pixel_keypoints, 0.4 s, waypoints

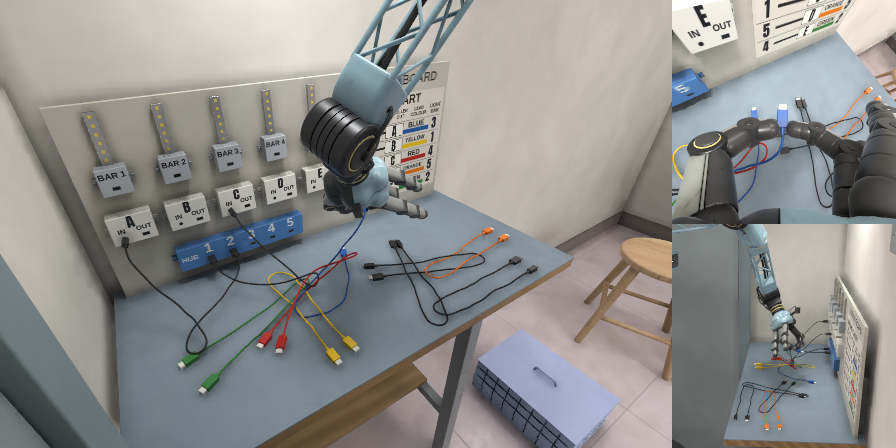R 62 -37 721, 20 29 94, 98 -10 -18, 7, tips 0 -18 158, 30 110 168, 0 13 160, -30 114 166. Camera 505, -3 -86 -51

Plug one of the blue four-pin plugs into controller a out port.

R535423344531465371540462376t500512493i500500500m500483490r500498501
